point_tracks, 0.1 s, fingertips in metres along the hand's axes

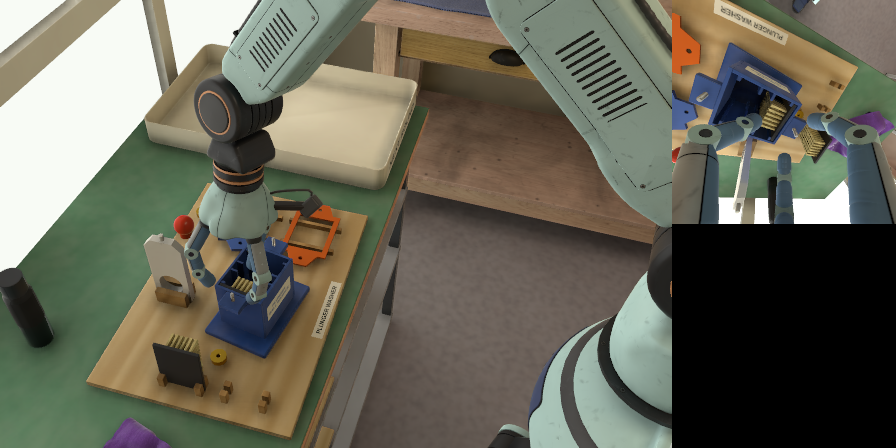R -129 69 883, -9 81 58, -41 50 -76, 59, tips 0 -37 147, 33 19 147, -32 19 147. Base. Camera 814, 1 -69 -72
0: (237.6, 200.2, 0.813)
1: (252.5, 259.1, 0.913)
2: (221.2, 292.6, 0.853)
3 thumb: (0.000, -0.037, 0.147)
4 index: (0.033, 0.019, 0.147)
5 middle: (-0.032, 0.019, 0.147)
base: (0.000, 0.000, 0.000)

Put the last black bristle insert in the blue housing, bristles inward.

0: (212.3, 207.4, 0.782)
1: (230.4, 265.9, 0.883)
2: (199.4, 303.1, 0.823)
3 thumb: (0.000, -0.038, 0.147)
